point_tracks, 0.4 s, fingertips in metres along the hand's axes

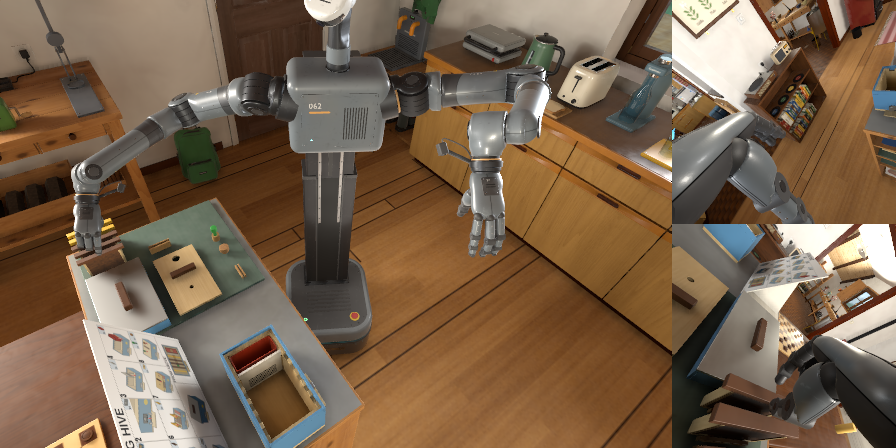R -728 71 1209, -23 79 57, 31 62 -73, 9, tips 17 29 124, 25 64 125, 6 44 75, -13 40 67. L 298 15 887, -3 69 73, -9 -73 68, 96, tips 17 13 122, 29 -106 123, 6 -107 125, -18 -107 121. Base. Camera 1088, 3 -69 -73
0: (90.6, 214.9, 1.140)
1: (96.1, 243.4, 1.219)
2: (94.9, 249.6, 1.198)
3 thumb: (0.017, 0.029, 0.124)
4 index: (0.025, 0.064, 0.125)
5 middle: (0.006, 0.044, 0.075)
6 ring: (-0.013, 0.040, 0.067)
10: (485.2, 189.6, 0.800)
11: (460.6, 211.5, 0.927)
12: (477.3, 249.9, 0.848)
13 thumb: (0.017, 0.013, 0.122)
14 index: (0.029, -0.106, 0.123)
15 middle: (0.006, -0.107, 0.125)
16 ring: (-0.018, -0.107, 0.121)
base: (0.000, 0.000, 0.000)

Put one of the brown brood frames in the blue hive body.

0: (91.0, 216.8, 1.142)
1: (96.4, 245.1, 1.221)
2: (95.2, 251.3, 1.201)
5 middle: (0.006, 0.044, 0.074)
6 ring: (-0.013, 0.040, 0.066)
10: (485.0, 189.6, 0.800)
11: (460.4, 211.4, 0.927)
12: (477.2, 249.8, 0.848)
